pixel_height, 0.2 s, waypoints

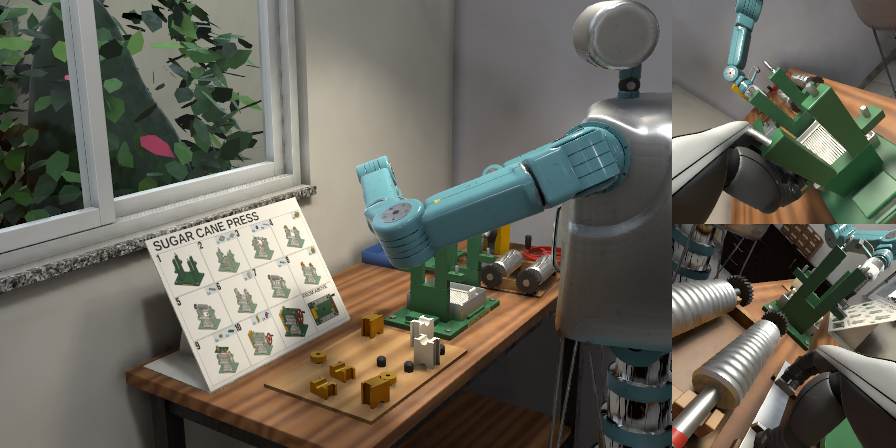R 367 615 1881, 0 100 0, -59 0 -80, 63, tips 15 7 124, 21 85 125, 4 85 125. L 140 500 1583, -4 100 3, -59 0 -81, 8, tips 14 -34 124, 21 -57 125, 4 -58 124. Base. Camera 647, -1 26 97, 100 2 0

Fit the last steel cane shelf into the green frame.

R482261031500500500486t501516499i500491499m500492499 L405256143500500500492t502485495i499508497m500503499 B500500500
